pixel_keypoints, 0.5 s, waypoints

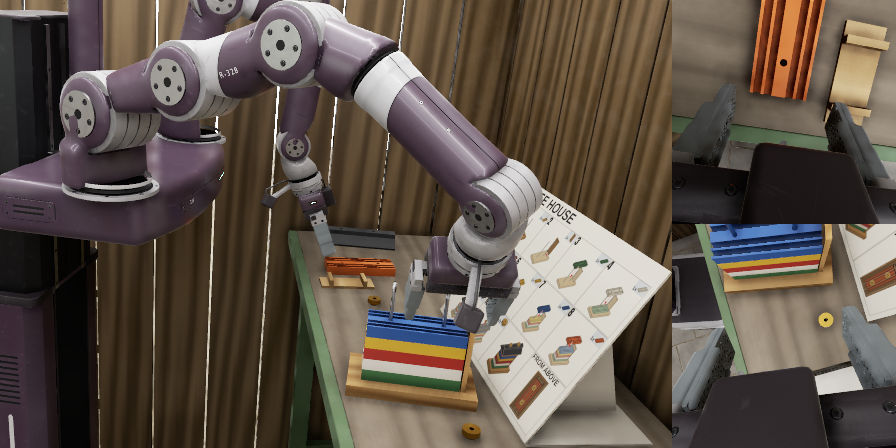R 145 107 855, -8 59 80, 100 8 4, 94. L -23 38 1455, 29 89 35, 14 32 -94, 78. Base. Camera 555, 9 -95 -31

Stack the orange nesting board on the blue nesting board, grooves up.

R637546500 L481480515500567515495542514 B500500500
